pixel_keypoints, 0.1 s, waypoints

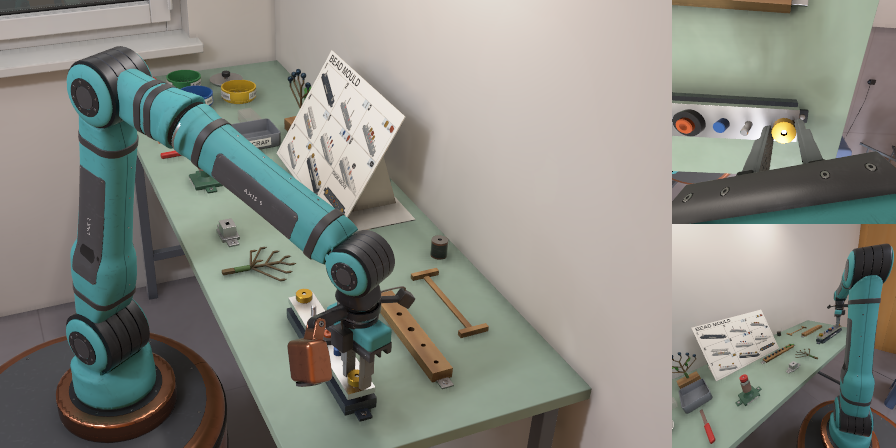R 35 251 1480, -1 85 52, 63 41 -66, 31. Camera 1050, 1 -85 -52

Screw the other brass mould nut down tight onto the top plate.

R523637499519709502522737498
